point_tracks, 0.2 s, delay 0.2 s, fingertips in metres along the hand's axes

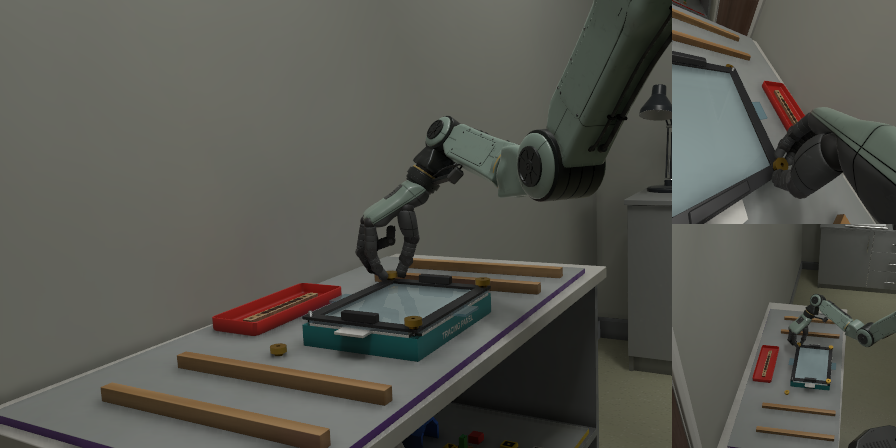R 101 84 1385, 6 99 14, -100 7 -4, 16, tips 18 38 148, 30 72 150, 8 73 149, -13 49 73. Base. Camera 370, -6 -99 -15
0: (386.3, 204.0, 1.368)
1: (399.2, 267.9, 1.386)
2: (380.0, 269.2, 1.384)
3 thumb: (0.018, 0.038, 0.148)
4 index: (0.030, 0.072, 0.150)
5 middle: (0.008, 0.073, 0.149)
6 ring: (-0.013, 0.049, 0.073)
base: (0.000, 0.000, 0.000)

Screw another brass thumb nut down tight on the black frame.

0: (386.3, 203.9, 1.367)
1: (394.4, 268.9, 1.379)
2: (384.6, 268.2, 1.389)
3 thumb: (0.022, 0.053, 0.144)
4 index: (0.029, 0.064, 0.147)
5 middle: (0.008, 0.067, 0.147)
6 ring: (-0.013, 0.050, 0.069)
